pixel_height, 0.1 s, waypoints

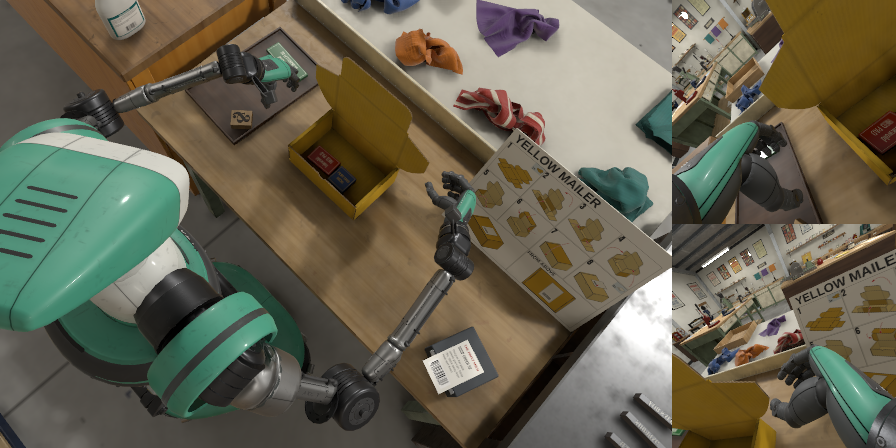R 285 999 461, -43 47 77, 87 0 49, 29, tips 15 25 124, 22 69 125, 4 69 125, -12 68 121, -28 70 109. L -85 1063 721, 0 100 0, -73 0 -68, 66, tips 15 -6 124, 21 -88 125, 4 -87 125, -13 -88 121, -27 -90 109. Base. Camera 1183, 5 94 34, 100 -5 0

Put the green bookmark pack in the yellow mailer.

R438181183500499499500t500500500i500500500m500500500l500500500 L281066100500504500501t500500500i500500500m500500500r500500500l500499499 B501500500
